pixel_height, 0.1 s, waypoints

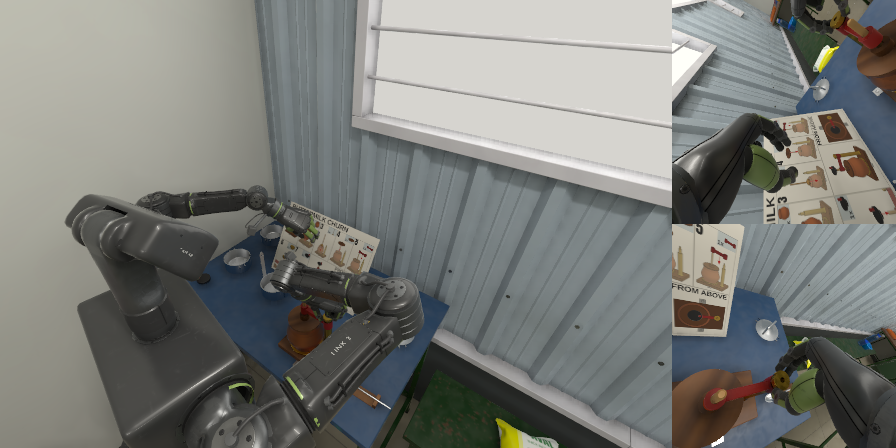R -9 745 594, 0 100 0, 97 0 24, 23, tips 14 27 124, 24 65 126, 6 66 125, -10 42 56, -22 42 51. L -86 681 876, 33 87 38, -88 13 46, 32, tips 15 -23 124, 23 -70 125, 7 -70 126, -10 -40 66, -22 -39 60. Base. Camera 961, 1 58 81, 100 -2 0

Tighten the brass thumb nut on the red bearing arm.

R327315216500462500510t500494500i499506500m500505500r500500501l501500500 L306236280500501500501t500501500i500500500m500499500r500499499l501499499 B500500500
